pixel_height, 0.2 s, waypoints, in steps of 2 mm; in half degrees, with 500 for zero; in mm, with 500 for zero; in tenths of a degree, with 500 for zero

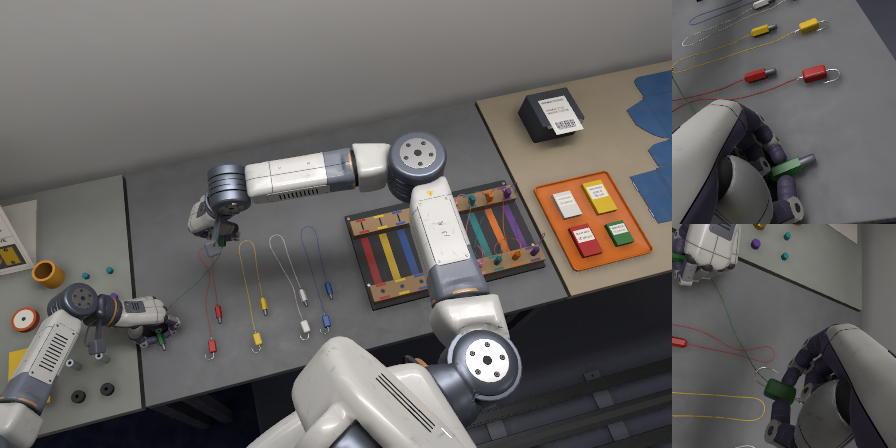R -231 969 458, 27 96 3, -95 26 16, 4, tips 18 33 106, 18 60 108, 7 44 66, -10 42 59, -21 41 53. L -386 1140 289, 11 95 -29, -88 -4 -47, 4, tips 17 -32 106, 18 -59 108, 7 -43 74, -10 -40 66, -22 -40 59. Base. Camera 1936, 0 89 45, 100 0 0

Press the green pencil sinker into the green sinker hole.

R223238484500500500498t500501498i501497499m500500500r500500499l500500500 L161338397500500500496t501496498i501504498m500500497r500500497l501500497
